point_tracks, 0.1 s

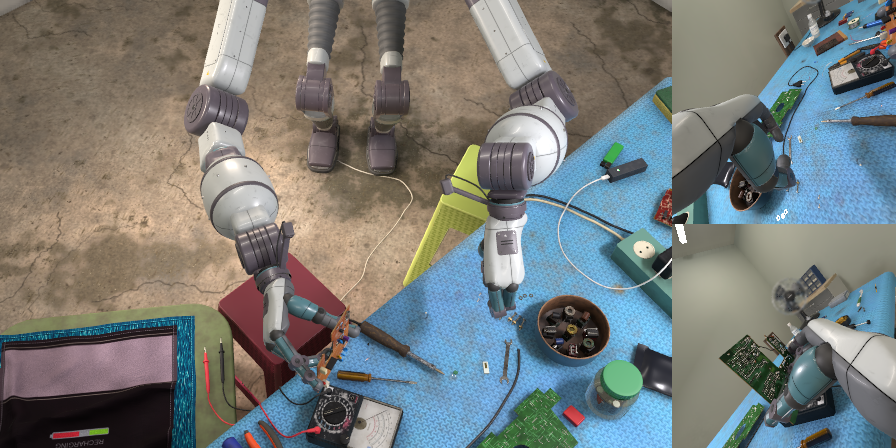R -8 225 1369, 83 54 -14, -50 62 -61, 72, tips 20 -7 154, 22 120 155, 7 51 138. L 283 130 1453, 4 60 80, -9 -79 60, 14, tips 24 -33 133, 26 -81 135, 9 -55 93. Camera 1397, 0 -56 -83
0: (272.8, 315.3, 1.386)
1: (343.6, 335.6, 1.397)
2: (316.4, 373.9, 1.341)
3: (0.020, -0.007, 0.154)
4: (0.022, 0.120, 0.155)
5: (0.007, 0.051, 0.138)
10: (499.1, 257.1, 1.358)
11: (488.9, 286.8, 1.464)
12: (492.8, 302.8, 1.443)
13: (0.024, -0.033, 0.133)
14: (0.026, -0.081, 0.135)
15: (0.009, -0.055, 0.093)

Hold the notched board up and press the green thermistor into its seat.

0: (272.9, 315.3, 1.386)
1: (341.5, 338.6, 1.392)
2: (318.9, 370.6, 1.346)
3: (0.022, 0.025, 0.157)
4: (0.023, 0.086, 0.157)
5: (0.007, 0.052, 0.138)
10: (500.2, 264.6, 1.358)
11: (483.1, 294.1, 1.463)
12: (489.1, 309.6, 1.444)
13: (0.024, -0.034, 0.133)
14: (0.025, -0.081, 0.135)
